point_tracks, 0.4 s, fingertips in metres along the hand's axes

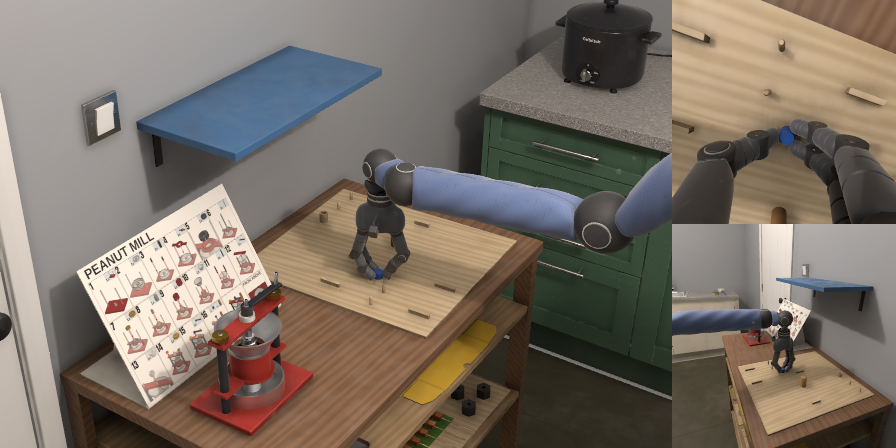R 101 103 2384, 2 87 50, -95 -14 27, 12, tips 0 -17 177, 15 17 178, -15 17 178. Base. Camera 2129, -1 -86 -51
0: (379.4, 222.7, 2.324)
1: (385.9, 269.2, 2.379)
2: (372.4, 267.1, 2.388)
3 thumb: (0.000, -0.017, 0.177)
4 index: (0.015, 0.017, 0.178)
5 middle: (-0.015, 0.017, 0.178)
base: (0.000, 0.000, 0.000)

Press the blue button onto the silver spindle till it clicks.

0: (379.2, 222.0, 2.323)
1: (383.2, 268.2, 2.380)
2: (374.8, 266.9, 2.386)
3 thumb: (0.000, -0.010, 0.174)
4 index: (0.015, 0.013, 0.177)
5 middle: (-0.015, 0.011, 0.176)
